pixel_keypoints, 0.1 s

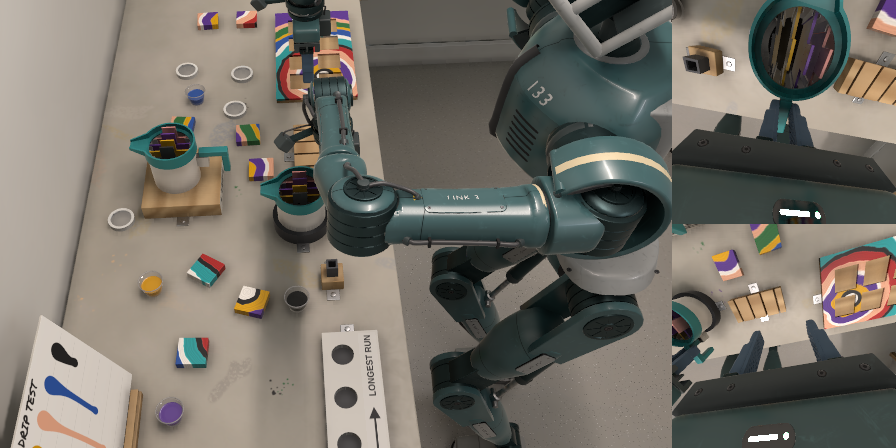R -54 -308 1375, 0 61 79, -5 -79 61, 60. L -1 -75 1294, 4 61 79, -5 -79 61, 15. Base. Camera 1887, 0 -61 -79

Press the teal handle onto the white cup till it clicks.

R469183500 L496374506498437503499449510 B500500500
